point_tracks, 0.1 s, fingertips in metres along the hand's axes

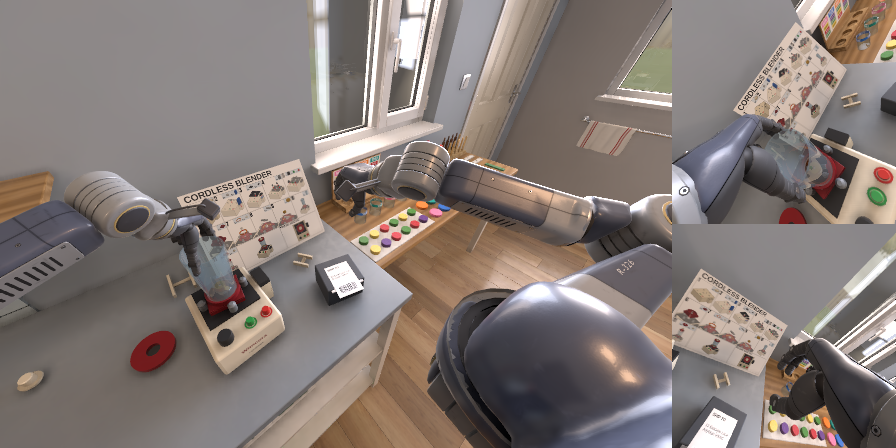R 26 -49 565, -17 54 82, -42 -79 44, 38, tips 15 20 124, 24 74 126, 6 74 125, -10 40 66, -22 39 60. L -295 62 532, -1 77 63, 16 63 -76, 89, tips 14 4 125, 23 -101 126, 6 -99 125, -10 -40 61, -21 -40 55. Base. Head -33 39. Camera 653, 0 -77 -64
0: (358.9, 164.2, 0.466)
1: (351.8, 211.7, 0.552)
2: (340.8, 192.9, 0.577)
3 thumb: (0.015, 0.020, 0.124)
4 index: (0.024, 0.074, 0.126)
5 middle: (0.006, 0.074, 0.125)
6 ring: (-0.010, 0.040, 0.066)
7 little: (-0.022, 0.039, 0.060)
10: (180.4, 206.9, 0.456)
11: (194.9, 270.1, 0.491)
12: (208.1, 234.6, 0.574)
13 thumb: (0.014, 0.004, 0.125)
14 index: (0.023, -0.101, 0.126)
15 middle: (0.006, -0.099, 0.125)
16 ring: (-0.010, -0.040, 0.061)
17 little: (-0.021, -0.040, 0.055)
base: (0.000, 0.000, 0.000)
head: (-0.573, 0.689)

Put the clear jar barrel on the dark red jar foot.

0: (359.4, 164.0, 0.466)
1: (352.2, 211.5, 0.552)
2: (341.2, 192.8, 0.577)
4 index: (0.024, 0.074, 0.125)
7 little: (-0.021, 0.039, 0.060)
10: (180.3, 207.3, 0.457)
11: (188.0, 267.0, 0.498)
12: (215.0, 237.4, 0.568)
13 thumb: (0.015, -0.006, 0.126)
14 index: (0.023, -0.095, 0.127)
15 middle: (0.006, -0.090, 0.125)
16 ring: (-0.010, -0.041, 0.058)
17 little: (-0.021, -0.040, 0.053)
